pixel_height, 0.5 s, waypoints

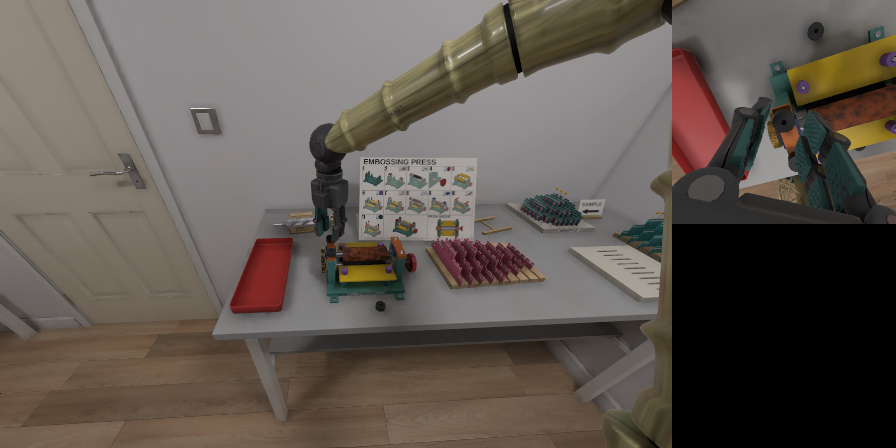R -16 357 512, 0 100 0, 85 0 -52, 38. Base. Camera 510, 0 55 83, 100 0 0

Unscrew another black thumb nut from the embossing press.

R329235131500501500500 B500500500
